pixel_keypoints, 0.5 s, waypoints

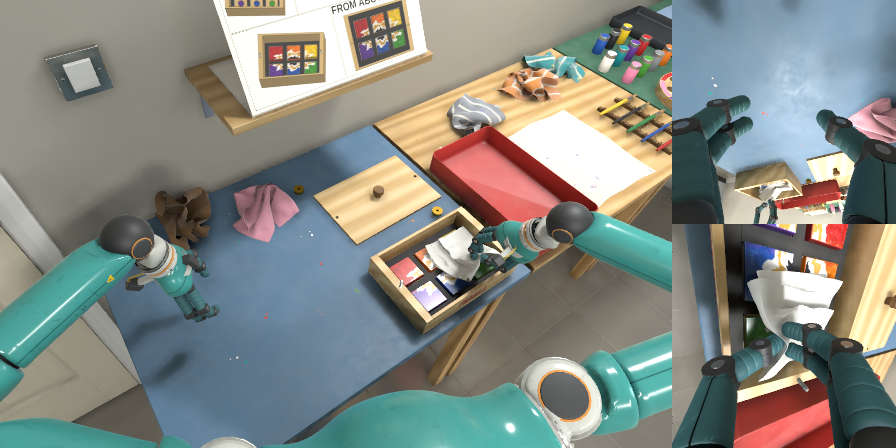R 312 67 969, -35 29 89, -61 -80 2, 0, tips 0 -8 144, 12 6 145, -12 7 145. L -247 127 855, 23 45 86, -25 -83 50, 63, tips 0 41 146, 12 -40 147, -12 -39 147. Base. Camera 862, 3 -63 -78

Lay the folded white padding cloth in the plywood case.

R680522502646553501639539502t500517490i500487493m500488494 L335564500368567502372630498t500500500i500499500m500499500 B500500500
